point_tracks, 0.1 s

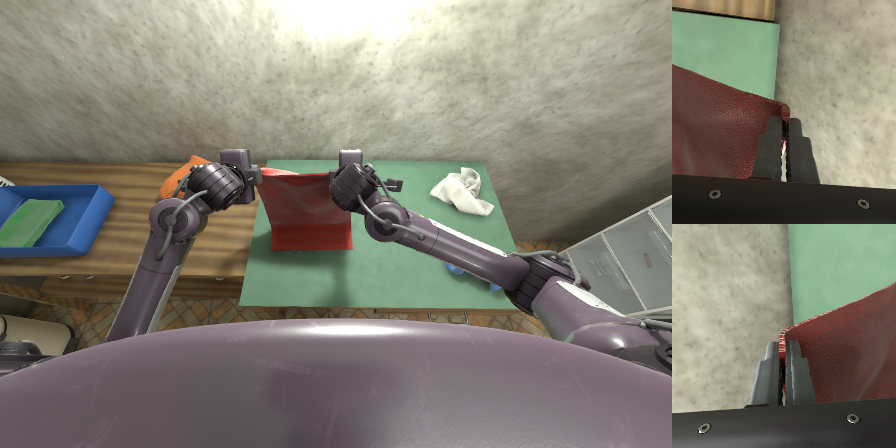R 30 -133 626, 0 -34 94, 0 94 34, 3. L -208 -133 625, 0 -34 94, 0 -94 -34, 3. Base. Head 0 60. Camera 779, 0 -50 -87
0: (349.6, 178.3, 0.513)
1: (346.9, 165.2, 0.622)
2: (346.8, 174.4, 0.630)
10: (233.5, 177.7, 0.512)
11: (251.0, 164.7, 0.621)
12: (252.1, 174.2, 0.629)
base: (0.000, 0.000, 0.000)
head: (-0.001, 1.048)

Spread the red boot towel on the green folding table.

0: (348.8, 176.5, 0.535)
1: (346.3, 164.7, 0.644)
2: (346.2, 172.5, 0.651)
10: (237.3, 176.2, 0.534)
11: (253.8, 164.6, 0.644)
12: (254.6, 172.5, 0.651)
head: (0.000, 1.047)
